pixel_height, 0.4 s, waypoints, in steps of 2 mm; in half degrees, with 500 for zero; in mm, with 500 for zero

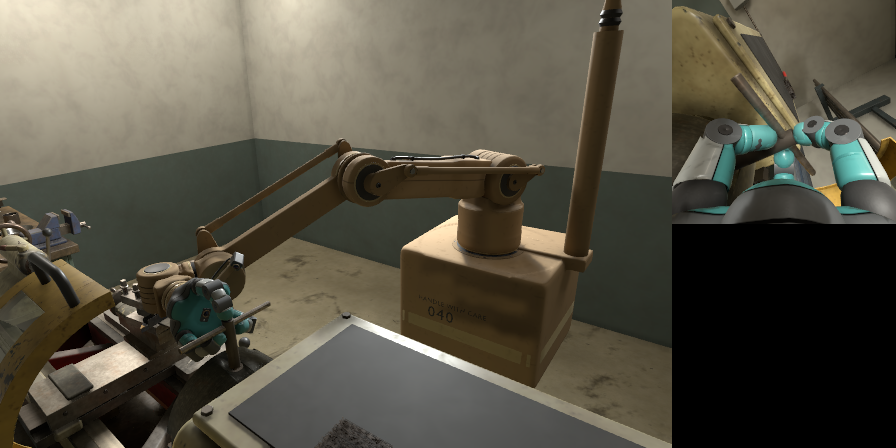R -170 335 527, 71 -5 -70, -62 -50 -60, 20, tips 0 -19 109, 19 11 111, -18 10 110. Camera 1623, -2 34 94, 100 5 0

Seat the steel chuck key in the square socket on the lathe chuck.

R222320646517499518521t500486500i510505498m488506498
